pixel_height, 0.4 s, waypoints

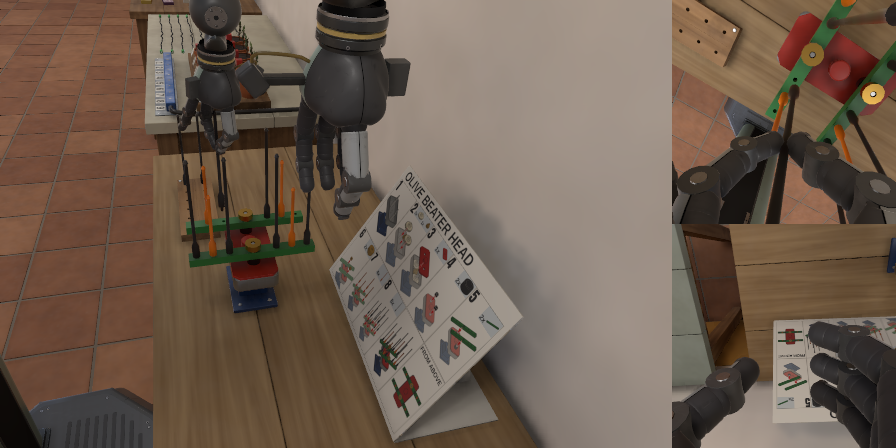R 20 269 430, -1 100 1, -30 -1 95, 34, tips 0 -26 145, 23 25 147, 0 26 147, -23 25 147. L -183 423 804, -7 100 7, 68 10 -73, 1, tips 0 11 145, 23 -82 144, 0 -8 147, -23 -84 143. Base. Camera 746, 4 59 81, 100 -8 0

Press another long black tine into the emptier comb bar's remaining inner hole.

R334186477500500500501t500500500i500501500m500500500r500499500 L216145318500500500499t500493497i500500500m500511495r500496497 B500500500
